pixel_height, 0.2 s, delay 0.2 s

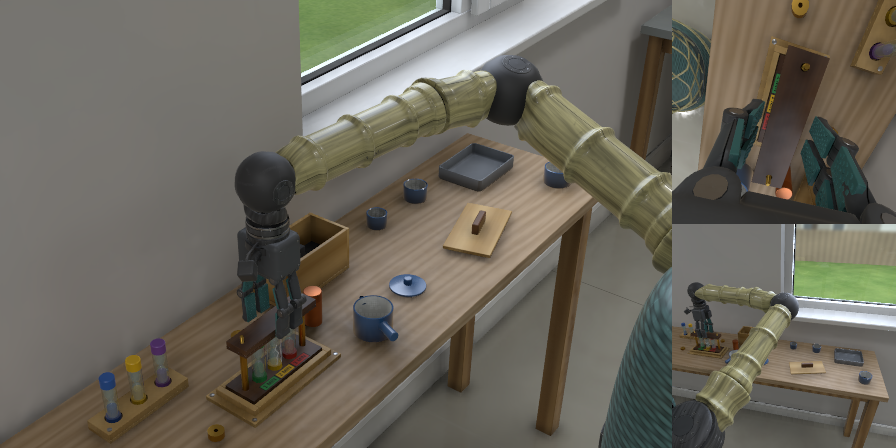R -106 874 1160, 0 100 0, -78 0 62, 56. Camera 1001, -1 52 85, 100 1 0

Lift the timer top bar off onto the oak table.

R271316121500500500500
